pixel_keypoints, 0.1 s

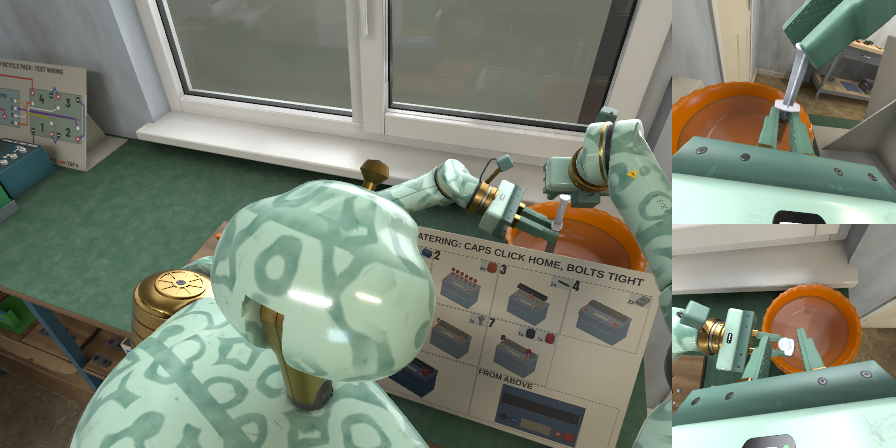R 396 -53 813, 17 20 97, 98 6 -19, 36. L 398 14 874, 86 45 -22, -48 60 -64, 15. Base. Camera 772, -8 -75 -66

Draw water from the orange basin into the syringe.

R752421500711452500745454500 L652466499712515504714504494 B500500500
